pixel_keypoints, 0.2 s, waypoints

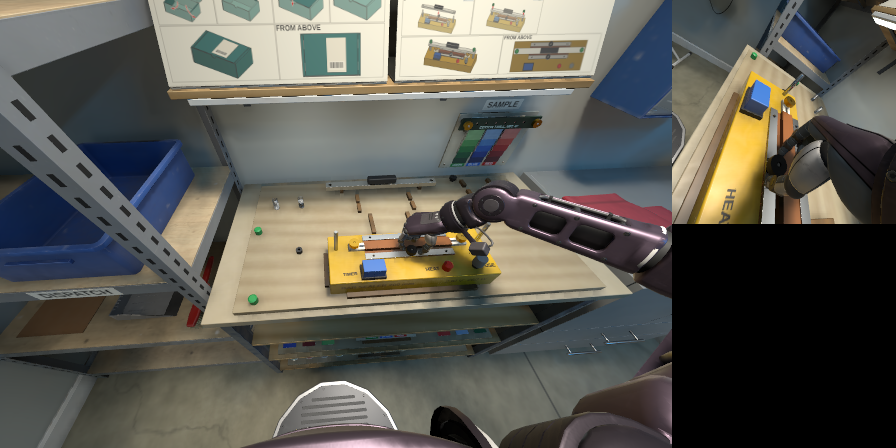R 180 58 534, 0 66 76, -93 -27 24, 17, tips 12 17 105, 15 58 106, 6 38 59, -8 35 52, -18 34 46. Base. Camera 543, 0 -66 -75

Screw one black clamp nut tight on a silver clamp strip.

R589483500580537502568532499t485507500i513494500m500500499r500500500l500500500 B500500500
